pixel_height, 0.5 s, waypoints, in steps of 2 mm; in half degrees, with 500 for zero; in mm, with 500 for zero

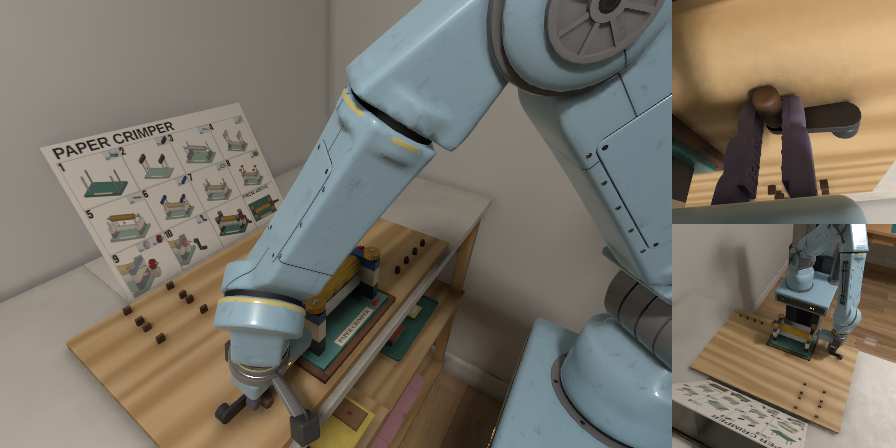R -94 444 284, -15 98 10, -59 0 -81, 15. Camera 1277, 1 52 85, 100 -2 0

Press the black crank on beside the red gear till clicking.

R254388425500497499485
